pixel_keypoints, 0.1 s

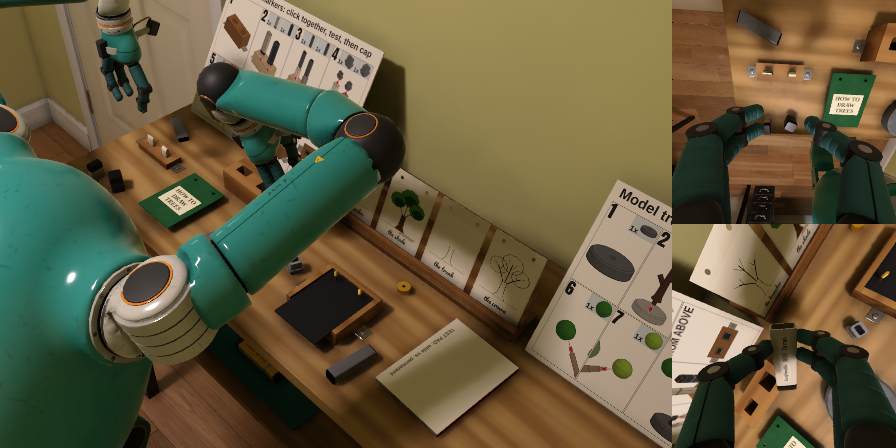R -71 -80 1346, 44 55 71, -17 83 -53, 21, tips 0 -19 144, 12 19 146, -12 19 146. L -379 -235 1451, 1 73 68, 69 49 -53, 45, tips 0 32 145, 12 -30 146, -12 -30 146. Base. Camera 980, 1 -73 -68

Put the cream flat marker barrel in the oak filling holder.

R396358503445398498444417505t500528485i500475489m500476489 L284225500308322499286299501t500500500i500500500m500500500 B500500500
